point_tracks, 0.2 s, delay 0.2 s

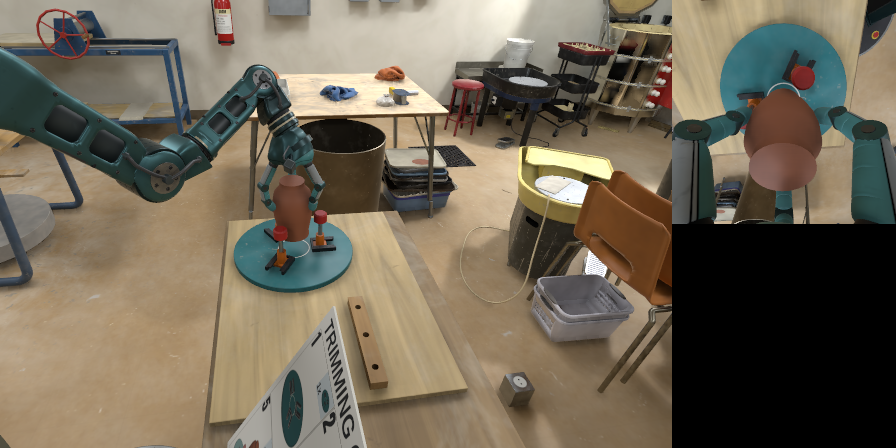R -97 -55 886, -3 84 55, -90 -26 35, 81, tips 0 -49 152, 41 24 152, -42 25 152. Base. Camera 608, 3 -83 -56
0: (289.5, 146.4, 0.821)
1: (311.2, 203.4, 0.869)
2: (271.6, 192.3, 0.904)
3: (0.000, -0.049, 0.152)
4: (0.041, 0.024, 0.152)
5: (-0.042, 0.025, 0.152)
base: (0.000, 0.000, 0.000)

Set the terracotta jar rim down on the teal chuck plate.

0: (289.7, 160.3, 0.837)
1: (308.3, 214.6, 0.888)
2: (275.0, 204.9, 0.918)
3: (0.000, -0.038, 0.151)
4: (0.025, 0.013, 0.148)
5: (-0.026, 0.012, 0.148)
